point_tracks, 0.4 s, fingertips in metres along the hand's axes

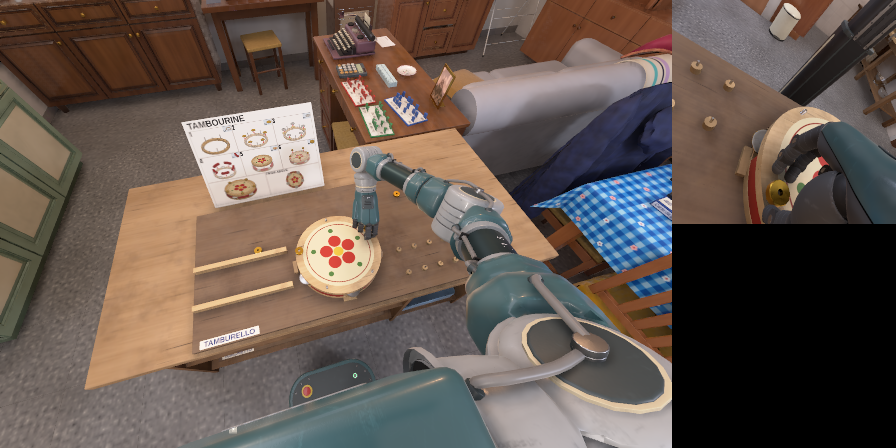R 103 14 800, 0 54 84, 4 84 -54, 30, tips 15 24 124, 24 70 126, 6 69 125, -10 40 66, -21 40 59. Base. Camera 762, 0 -54 -84
0: (371.9, 204.7, 0.699)
1: (366.3, 220.9, 0.813)
2: (368.0, 234.2, 0.786)
3 thumb: (0.015, 0.024, 0.124)
4 index: (0.024, 0.070, 0.126)
5 middle: (0.006, 0.069, 0.125)
6 ring: (-0.010, 0.040, 0.066)
7 little: (-0.021, 0.040, 0.059)
base: (0.000, 0.000, 0.000)

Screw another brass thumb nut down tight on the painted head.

0: (371.4, 204.2, 0.699)
1: (365.9, 220.4, 0.814)
2: (368.0, 233.6, 0.787)
